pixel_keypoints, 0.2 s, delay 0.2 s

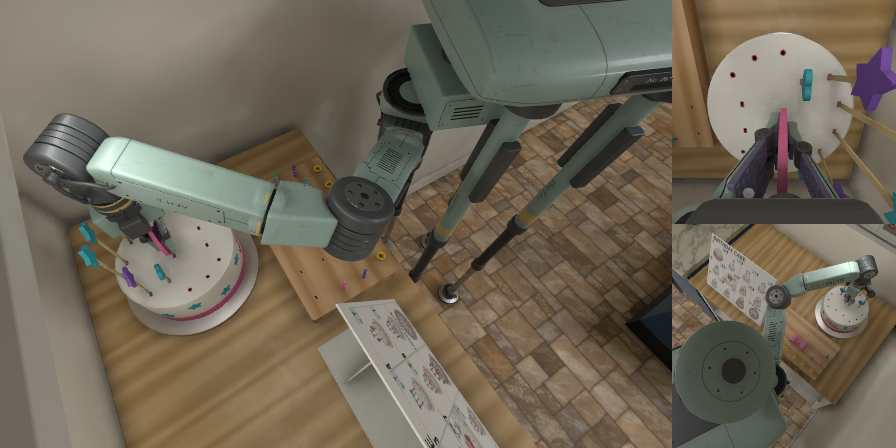R -322 31 626, -1 48 88, -85 46 -26, 6. Base. Camera 1591, 1 -47 -88

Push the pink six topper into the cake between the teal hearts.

R295478516334524512323531515
